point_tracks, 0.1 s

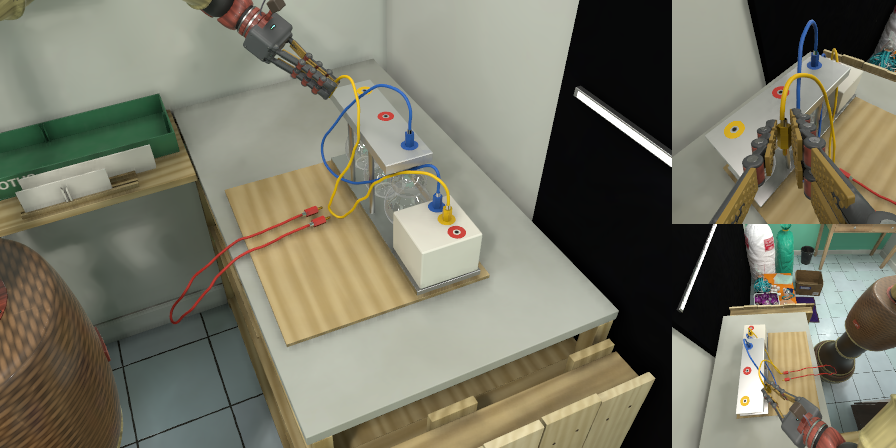R -18 -287 1272, 79 60 11, -42 66 -62, 15. Camera 1773, -6 -73 -68
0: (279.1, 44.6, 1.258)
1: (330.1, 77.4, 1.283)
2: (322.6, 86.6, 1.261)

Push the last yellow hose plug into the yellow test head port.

0: (286.4, 38.1, 1.277)
1: (341.8, 58.3, 1.278)
2: (338.6, 63.4, 1.264)
